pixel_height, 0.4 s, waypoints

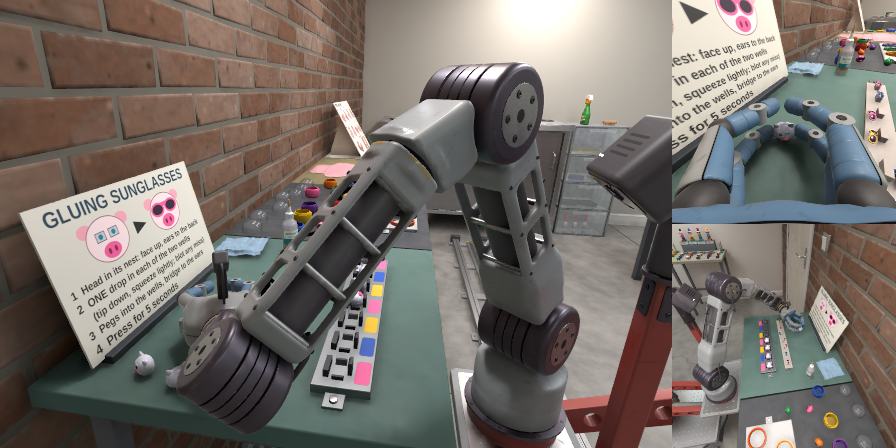R -171 296 521, -34 22 92, 94 0 35, 4, tips 18 -12 144, 18 8 144, -18 19 147, -18 -20 146. Camera 332, 0 32 95, 100 -1 0

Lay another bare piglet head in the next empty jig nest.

R228282062489465511499t500500500i500500500m500490497r500510497
